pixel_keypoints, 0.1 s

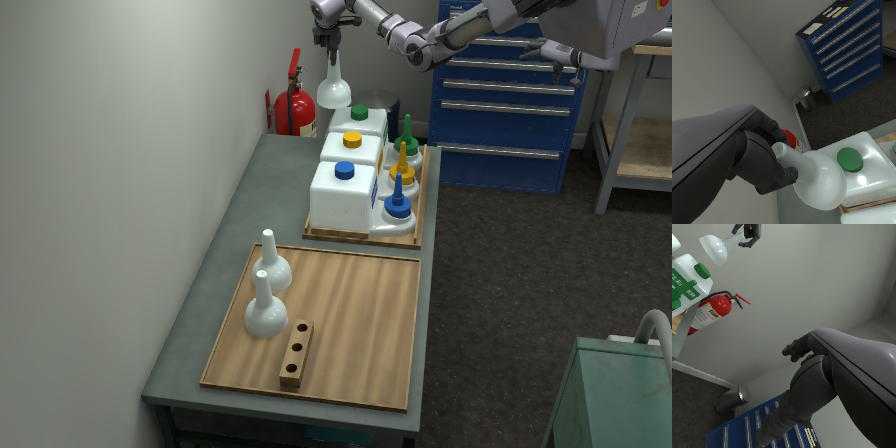R 596 -456 1968, -11 19 97, -75 -66 5, 96, tips 15 -12 123, 26 105 124, 5 106 125, -16 106 122, -40 102 103. L -8 -473 1929, 1 77 64, 1 64 -77, 23, tips 15 -28 124, 22 -68 126, 5 -65 125, -12 -43 56, -28 -40 51. Base. Camera 1234, -1 -77 -63

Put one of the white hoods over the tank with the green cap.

Rt500500500i500500500r500500500 L499191501499255504499249498t501485496i499509498m500507497r500501501l500500500
